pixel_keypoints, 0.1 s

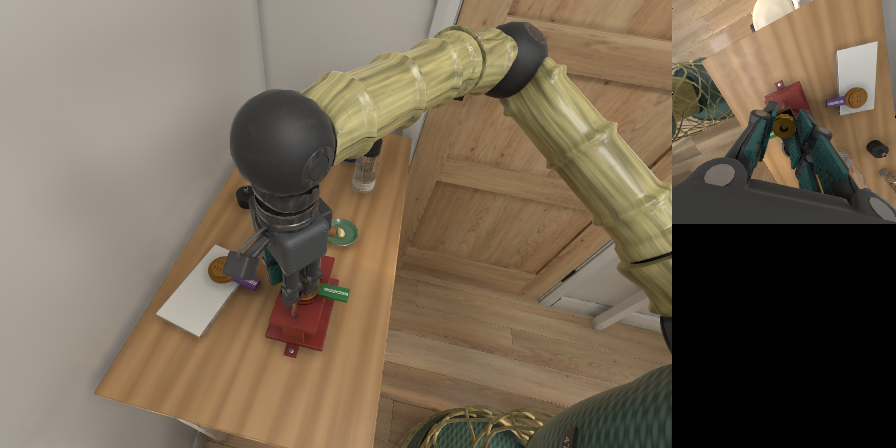R -60 76 461, -7 62 78, -60 -65 47, 26. Camera 628, 7 -62 -78

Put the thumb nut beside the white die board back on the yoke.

R452502505457591515455572494
